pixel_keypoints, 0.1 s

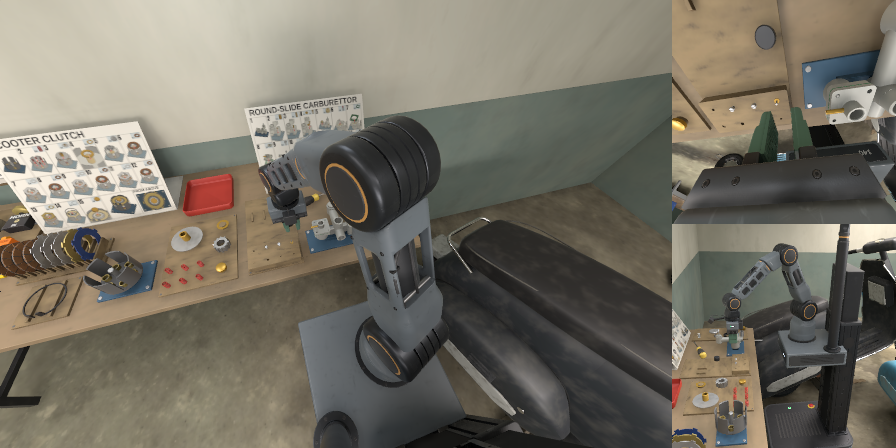R -131 -1 681, 0 59 81, 96 -23 17, 20. Base. Head -17 54. Camera 650, 0 -59 -80

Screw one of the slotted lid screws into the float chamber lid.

R435468514438511508450503516
